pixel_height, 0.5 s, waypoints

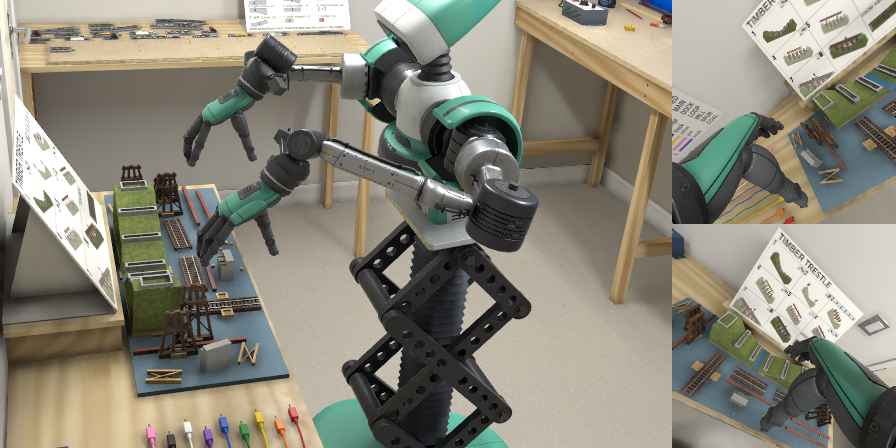R -179 705 1632, 0 100 0, -96 0 -29, 96, tips 15 -12 123, 21 106 124, 4 106 125, -13 107 122, -28 104 102. L -119 754 1354, 0 100 -1, 97 0 24, 96, tips 15 12 123, 21 -106 124, 4 -106 125, -13 -107 122, -28 -104 102. Base. Camera 981, 3 46 89, 100 -6 0

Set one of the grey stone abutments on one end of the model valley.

R221157275 L238257220500496500500 B500500500
